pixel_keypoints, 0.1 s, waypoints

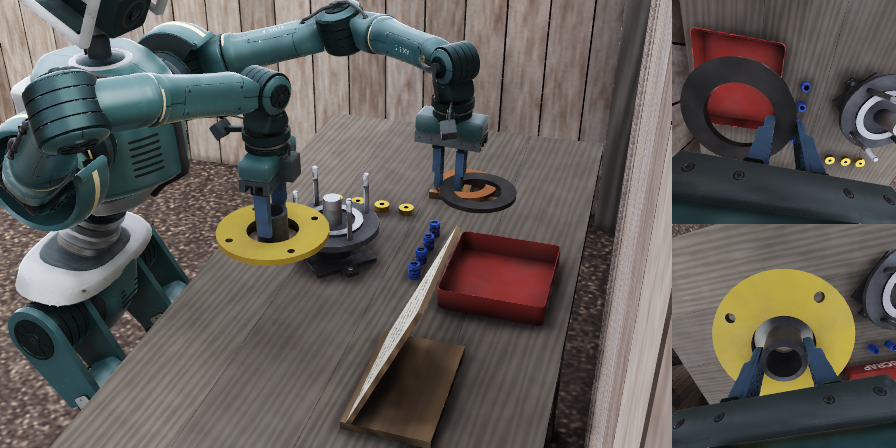R -96 -6 1337, 2 86 51, 33 -49 81, 46. L 190 -72 1492, 2 86 51, -91 -20 36, 24. Base. Camera 898, -3 -86 -51

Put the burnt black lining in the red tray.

R430379498427500501442473495 L638357501624451500644456502 B500500500
